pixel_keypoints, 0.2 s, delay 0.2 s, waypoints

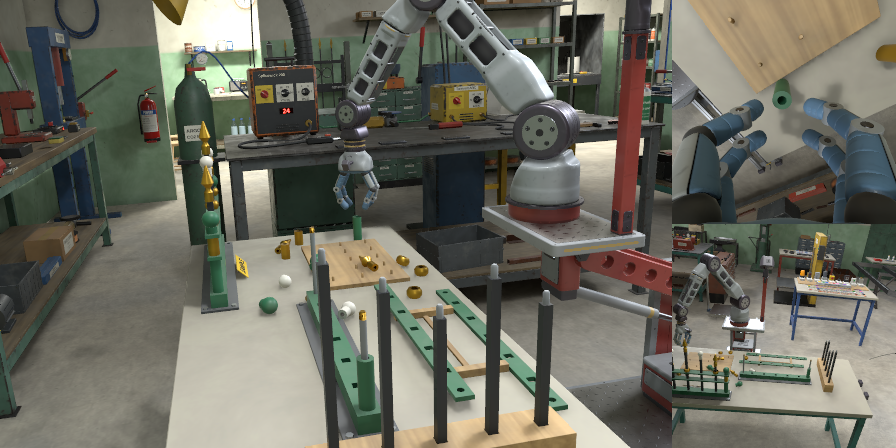R 60 -59 1703, 5 96 27, -95 -4 32, 39, tips 18 -27 147, 18 28 147, -18 27 147, -18 -28 147. Base. Camera 505, -5 -96 -26

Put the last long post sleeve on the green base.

R518410501529473502512472501t500500500i500499500m500500500r500500500 B500500500
